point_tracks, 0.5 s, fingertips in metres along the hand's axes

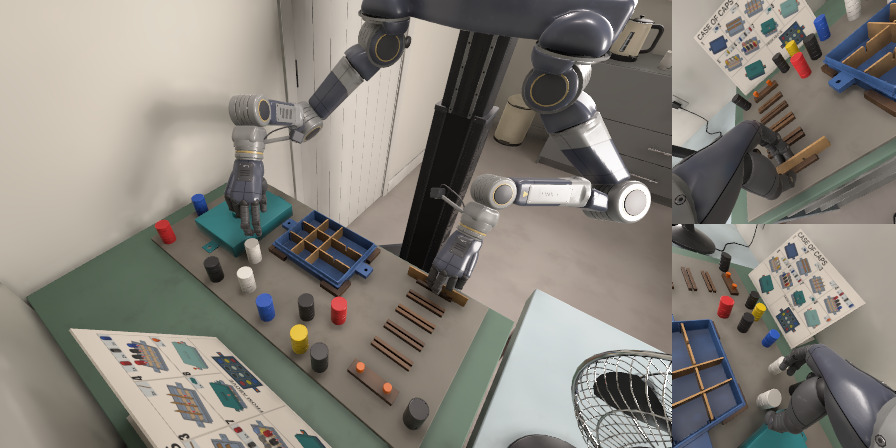R -178 -11 739, -1 72 70, -8 70 -71, 62, tips 15 8 124, 24 85 125, 6 85 125, -10 40 66, -21 39 59. L 238 135 747, -2 72 69, 62 -54 57, 14, tips 15 -30 124, 24 -59 126, 6 -60 125, -10 -40 66, -22 -39 59. Base. Camera 656, 2 -72 -70
0: (248.8, 175.5, 0.655)
1: (262.3, 206.3, 0.768)
2: (253.2, 230.8, 0.709)
3 thumb: (0.015, 0.008, 0.124)
4 index: (0.024, 0.085, 0.125)
5 middle: (0.006, 0.085, 0.125)
6 ring: (-0.010, 0.040, 0.066)
7 little: (-0.021, 0.039, 0.059)
10: (450.9, 246.6, 0.664)
11: (440.1, 276.3, 0.757)
12: (433.7, 285.7, 0.737)
13 thumb: (0.015, -0.030, 0.124)
14 index: (0.024, -0.059, 0.126)
15 middle: (0.006, -0.060, 0.125)
16 ring: (-0.010, -0.040, 0.066)
17 little: (-0.022, -0.039, 0.059)
base: (0.000, 0.000, 0.000)

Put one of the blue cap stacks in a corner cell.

0: (251.5, 231.4, 0.584)
1: (266.2, 257.9, 0.695)
2: (255.8, 286.7, 0.641)
3 thumb: (0.015, 0.012, 0.124)
4 index: (0.024, 0.081, 0.125)
5 middle: (0.006, 0.082, 0.125)
6 ring: (-0.010, 0.040, 0.067)
7 little: (-0.021, 0.039, 0.060)
10: (450.9, 246.4, 0.664)
11: (438.8, 278.0, 0.753)
12: (435.0, 283.5, 0.741)
13 thumb: (0.015, -0.041, 0.125)
14 index: (0.024, -0.052, 0.125)
15 middle: (0.006, -0.050, 0.126)
17 little: (-0.021, -0.039, 0.059)
